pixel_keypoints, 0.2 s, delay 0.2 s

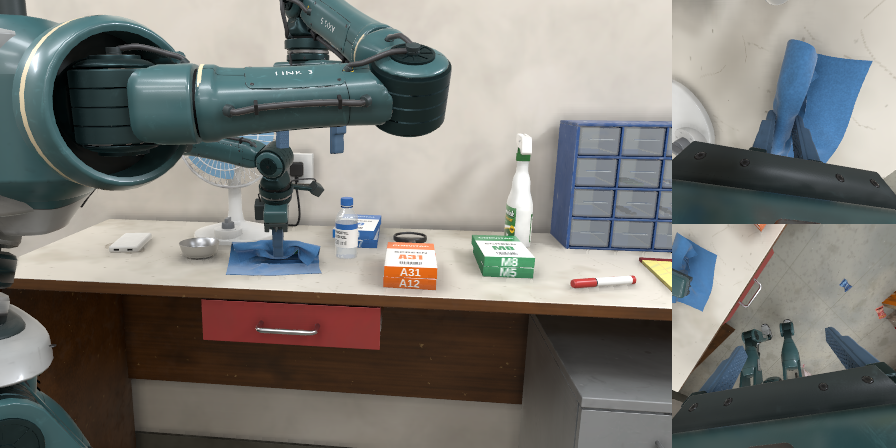R -42 -125 900, 0 98 22, 72 15 -67, 110. L -124 50 1262, -2 85 53, 4 53 -85, 23. Base. Camera 469, 1 -98 -22

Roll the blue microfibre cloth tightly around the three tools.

R471258500 L439478468442541501442521490 B500500500
